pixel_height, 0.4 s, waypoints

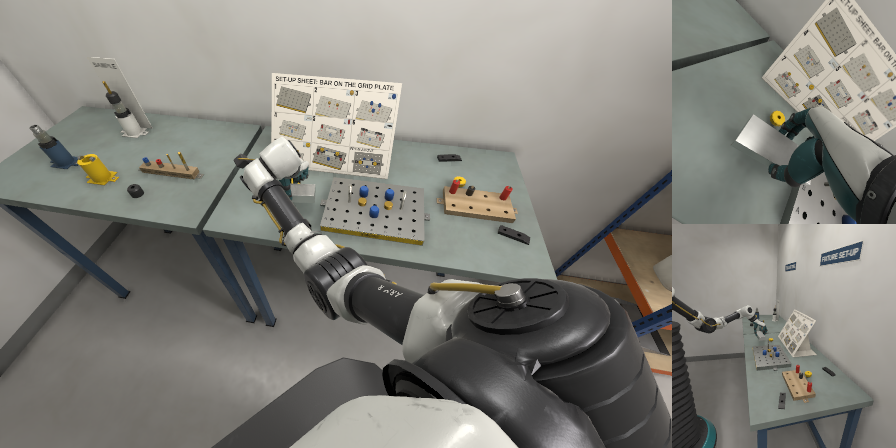R -132 592 618, 0 100 0, 2 0 100, 44, tips 15 16 124, 24 75 125, 6 75 125, -10 40 60, -21 39 54. Base. Head -35 50. Camera 679, 0 77 63, 100 0 0

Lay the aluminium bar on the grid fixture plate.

R321174143500508500486t503533491i498483496m499483495r500501498l500501498 B500500500
